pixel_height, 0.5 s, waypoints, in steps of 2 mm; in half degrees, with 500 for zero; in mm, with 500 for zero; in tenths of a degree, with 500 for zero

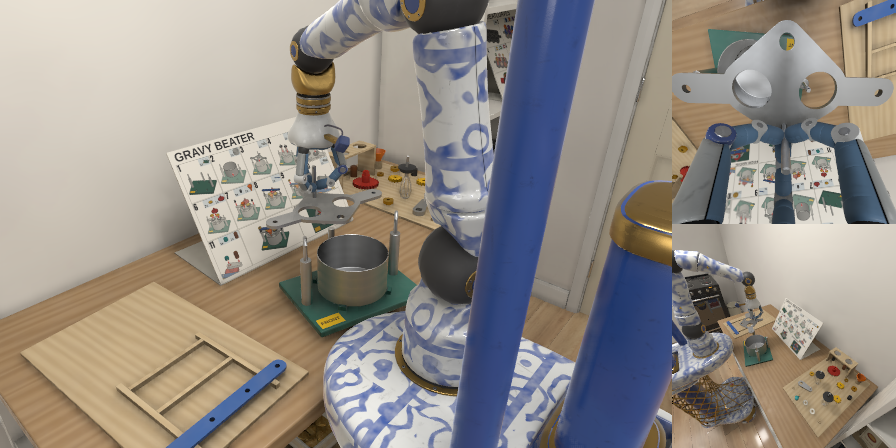R -41 400 882, -1 100 0, -100 -1 -7, 2, tips 0 -9 132, 9 4 133, -8 3 133. Base. Camera 1526, 0 47 88, 100 0 0

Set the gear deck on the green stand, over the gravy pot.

R335189547501507499505t500514488i477490479m522491480 B500500500
